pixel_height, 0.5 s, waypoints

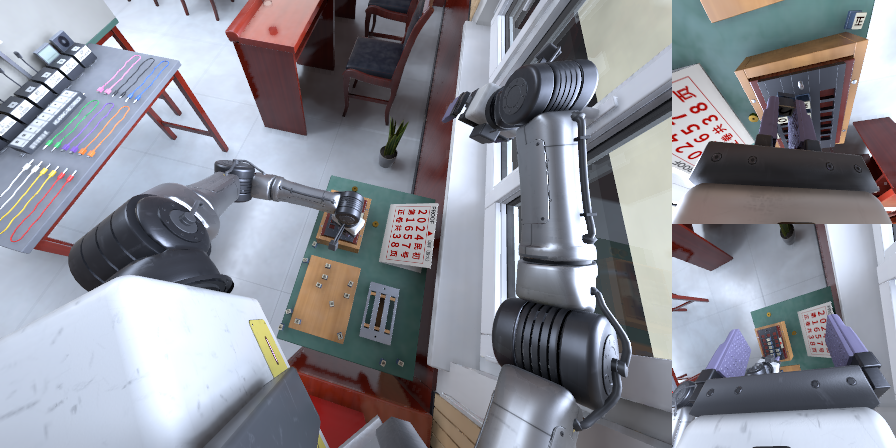R 286 356 372, 5 82 57, 91 19 -36, 94. L 38 746 279, 0 100 -1, -78 0 63, 16. Base. Head 57 68. Camera 874, 0 93 37, 100 0 0

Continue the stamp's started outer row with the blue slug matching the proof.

R472122518 L353213124500454499491 B500500500
